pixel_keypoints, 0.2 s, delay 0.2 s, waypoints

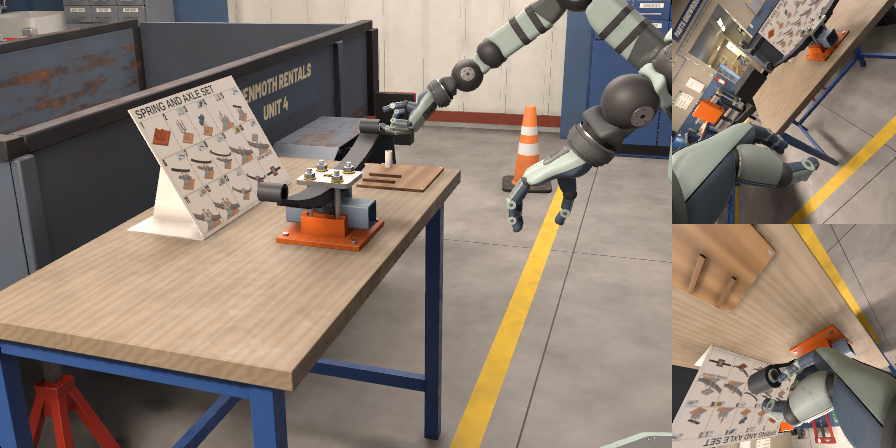R 114 -240 1834, -93 -6 35, -15 96 -23, 15, tips 12 20 104, 13 59 105, 6 36 62, -8 34 55. L 291 -2 1130, 3 94 34, 94 9 -33, 40, tips 37 -22 103, 17 -75 105, 6 -75 107, -11 -74 102. Base. Camera 1388, -3 -94 -34

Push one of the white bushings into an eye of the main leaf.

R599341497549330497547348498t500500500i500500500m500500500r500500500 L711371500730499499682494500t500500500i500500501m500501500r500499500 B500500500
